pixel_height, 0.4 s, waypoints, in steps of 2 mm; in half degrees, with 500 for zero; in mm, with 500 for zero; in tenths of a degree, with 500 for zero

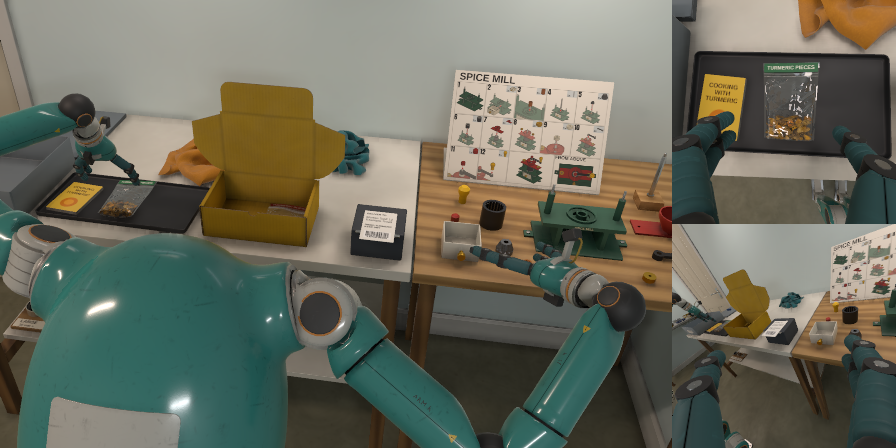R 331 676 889, -43 26 87, 89 27 36, 126, tips 0 -75 146, 12 74 147, -12 74 147. L -521 792 1309, 2 91 40, 98 6 -17, 108, tips 0 63 146, 12 -62 147, -12 -62 147. Base. Camera 1702, 2 57 82, 100 -3 0

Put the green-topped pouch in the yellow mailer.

R510252513 L118196422500498500501t500500500i500500500m500500500 B500500500
